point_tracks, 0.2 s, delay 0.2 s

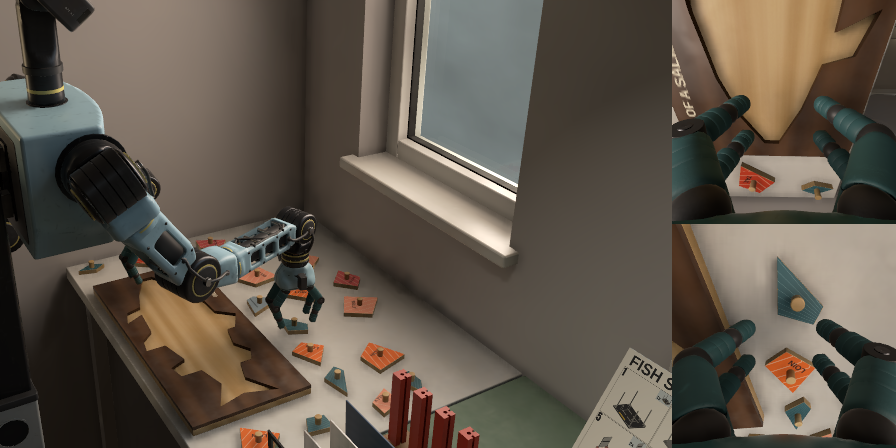R -92 202 1828, -4 90 43, 91 -15 38, 52, tips 19 -32 131, 19 36 131, -19 36 131, -19 -37 131. L -434 111 1932, -3 90 44, -84 22 -50, 55, tips 19 34 131, 19 -37 131, -19 -37 131, -19 37 131. Base. Camera 1872, 3 -90 -44
0: (293.9, 266.5, 1.777)
1: (277.7, 317.5, 1.814)
2: (308.2, 311.3, 1.842)
3: (0.019, -0.032, 0.131)
4: (0.019, 0.036, 0.131)
5: (-0.019, 0.036, 0.131)
6: (-0.019, -0.037, 0.131)
10: (144.8, 224.5, 1.878)
11: (133.2, 274.7, 1.913)
12: (163.7, 266.6, 1.950)
13: (0.019, 0.034, 0.131)
14: (0.019, -0.037, 0.131)
15: (-0.019, -0.037, 0.131)
16: (-0.019, 0.037, 0.131)
base: (0.000, 0.000, 0.000)

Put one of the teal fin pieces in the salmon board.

0: (296.5, 265.6, 1.792)
1: (286.0, 314.7, 1.836)
2: (306.0, 310.7, 1.854)
3: (0.019, -0.020, 0.131)
4: (0.019, 0.023, 0.131)
5: (-0.019, 0.023, 0.131)
6: (-0.019, -0.020, 0.131)
10: (144.6, 224.6, 1.878)
11: (139.2, 273.1, 1.920)
12: (157.6, 268.2, 1.943)
13: (0.019, 0.022, 0.131)
14: (0.019, -0.020, 0.131)
15: (-0.019, -0.020, 0.131)
16: (-0.019, 0.019, 0.131)
